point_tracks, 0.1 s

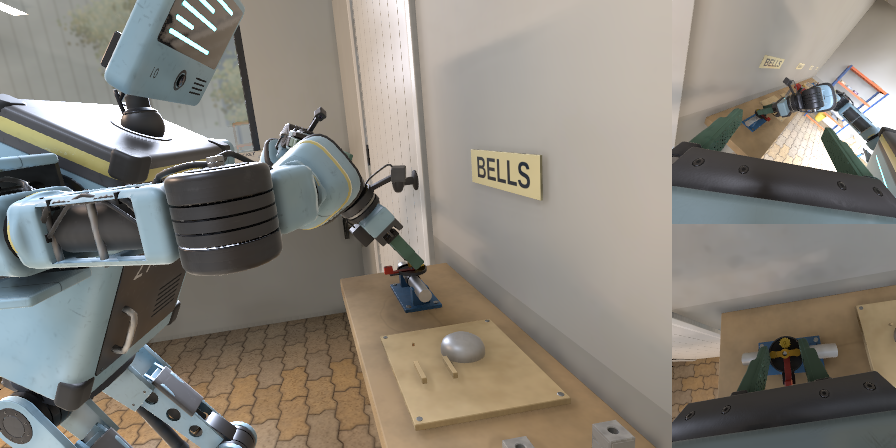R 133 59 725, 68 68 28, 18 21 -96, 41. L -23 -166 938, 42 33 -84, -87 -13 -48, 110. Base. Camera 315, -13 -97 -23
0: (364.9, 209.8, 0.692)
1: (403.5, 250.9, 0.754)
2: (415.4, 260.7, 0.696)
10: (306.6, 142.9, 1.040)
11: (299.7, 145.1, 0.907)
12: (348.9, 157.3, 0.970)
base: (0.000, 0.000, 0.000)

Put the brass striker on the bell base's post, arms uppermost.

0: (364.8, 210.8, 0.692)
1: (403.7, 252.3, 0.751)
2: (414.6, 261.4, 0.698)
10: (306.5, 142.9, 1.040)
11: (299.6, 145.1, 0.907)
12: (348.8, 157.2, 0.969)
